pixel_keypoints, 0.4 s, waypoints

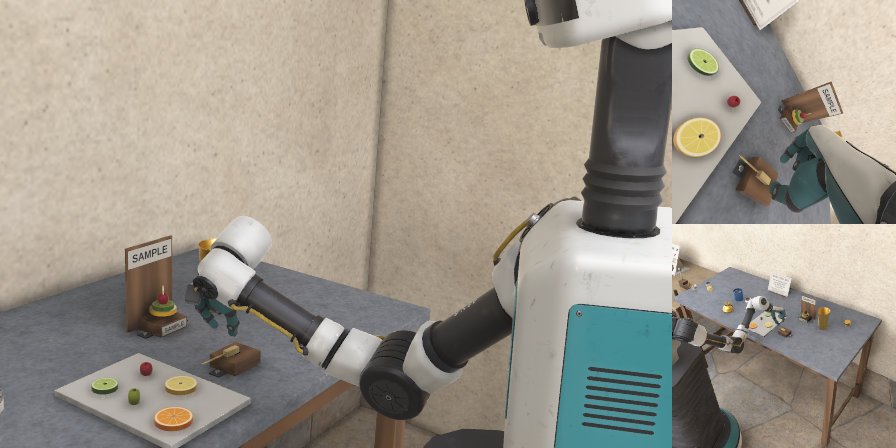R -197 175 1347, 19 81 56, -79 -21 58, 17, tips 15 24 124, 15 69 125, 7 44 74, -10 40 66, -21 39 59. Base. Camera 635, 6 -96 -27

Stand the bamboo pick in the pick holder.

R350601482389663497376655495t500500500i500501500m500500500r500500500l500500500 B500500500
